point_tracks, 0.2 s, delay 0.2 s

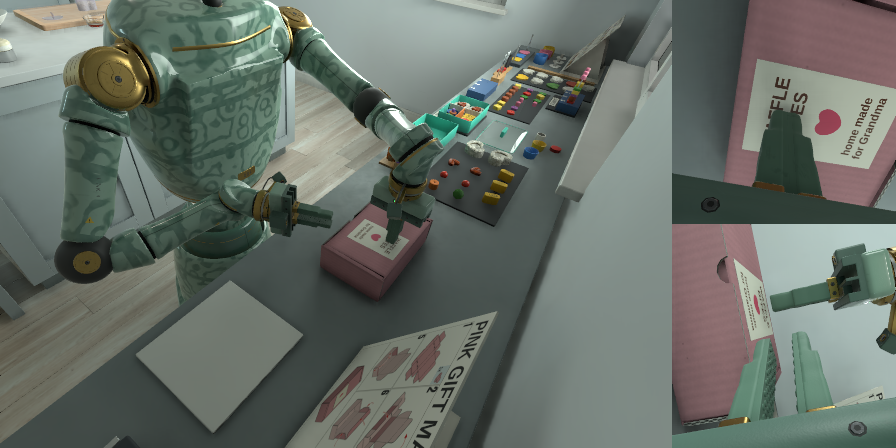R -20 -11 766, 97 20 -9, 9 -74 -67, 14. L 119 26 752, -9 74 67, -81 -45 38, 0. Base. Camera 1389, 8 -73 -67
0: (271.9, 206.9, 0.777)
1: (324.9, 223.8, 0.777)
2: (326.1, 211.9, 0.754)
10: (403.9, 189.9, 0.671)
11: (387.2, 233.2, 0.756)
12: (395.5, 237.5, 0.748)
base: (0.000, 0.000, 0.000)

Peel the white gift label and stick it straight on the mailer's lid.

0: (255.4, 209.3, 0.747)
1: (310.7, 226.6, 0.747)
2: (311.3, 214.2, 0.724)
10: (393.6, 192.1, 0.689)
11: (378.3, 234.0, 0.773)
12: (386.4, 238.4, 0.766)
